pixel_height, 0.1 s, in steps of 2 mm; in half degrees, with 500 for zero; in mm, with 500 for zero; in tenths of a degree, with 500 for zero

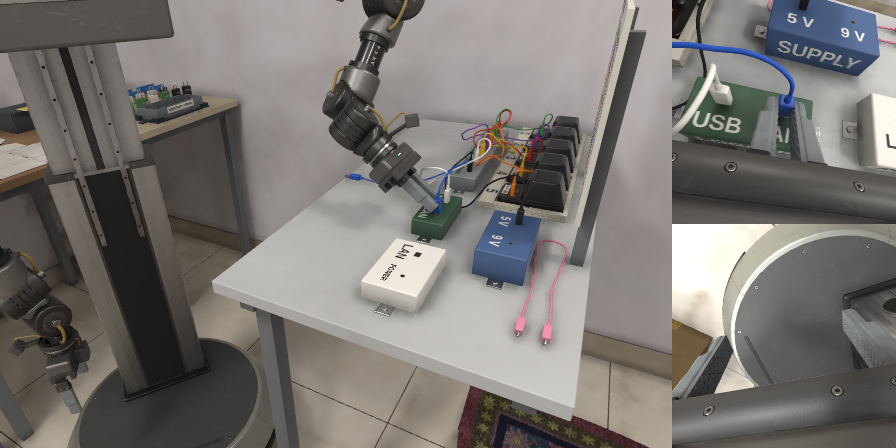R -612 786 705, 0 100 -1, -34 1 94, 110. L 166 380 758, 69 62 -38, -49 0 -87, 13. Base. Camera 1239, -2 48 87, 100 4 0

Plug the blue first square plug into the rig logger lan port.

R078386226 L431205425500500501487 B500500500
